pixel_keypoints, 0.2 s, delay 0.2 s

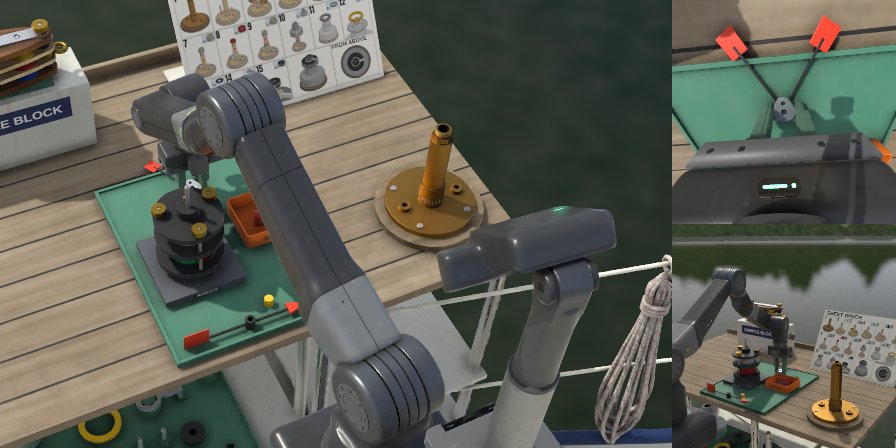R -268 -69 2095, -6 65 76, 89 -31 34, 30. Base. Camera 1580, 6 -65 -76

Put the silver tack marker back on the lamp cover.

R354355485345428486366419485 B500500500
